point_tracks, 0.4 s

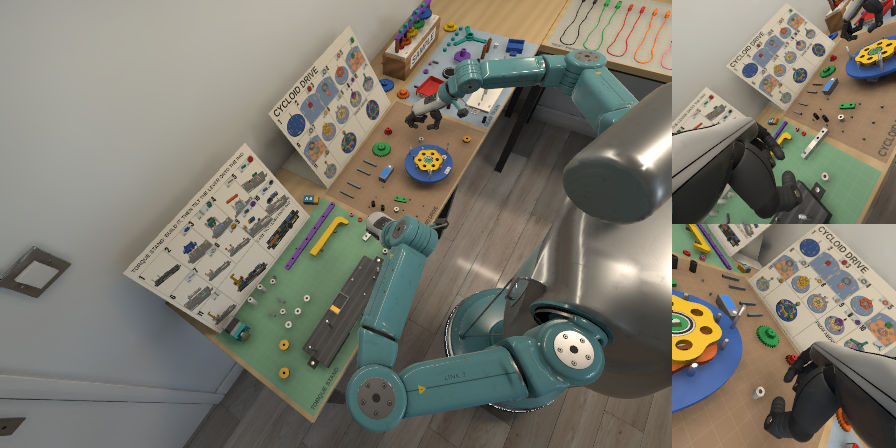R 284 -313 1125, 13 47 87, -96 -14 22, 14, tips 17 26 107, 17 68 108, 6 44 74. L 118 40 866, 13 47 87, 62 65 -44, 10, tips 17 -29 106, 18 -65 107, 6 -43 74. Base. Camera 916, -13 -47 -87
0: (424.9, 99.0, 1.021)
1: (426.7, 128.2, 1.122)
2: (416.1, 127.3, 1.129)
3: (0.017, 0.026, 0.107)
4: (0.017, 0.068, 0.108)
5: (0.006, 0.044, 0.074)
10: (381.1, 215.8, 0.761)
11: (385.9, 242.9, 0.859)
12: (377.7, 234.9, 0.873)
13: (0.017, -0.029, 0.106)
14: (0.018, -0.065, 0.107)
15: (0.006, -0.043, 0.074)
base: (0.000, 0.000, 0.000)

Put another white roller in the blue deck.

0: (423.4, 109.4, 1.041)
1: (425.4, 137.2, 1.142)
2: (414.9, 136.3, 1.150)
3: (0.017, 0.026, 0.106)
4: (0.017, 0.068, 0.107)
10: (381.1, 215.8, 0.761)
11: (385.8, 242.9, 0.860)
12: (377.7, 234.9, 0.873)
13: (0.017, -0.029, 0.107)
14: (0.017, -0.065, 0.107)
15: (0.006, -0.043, 0.073)
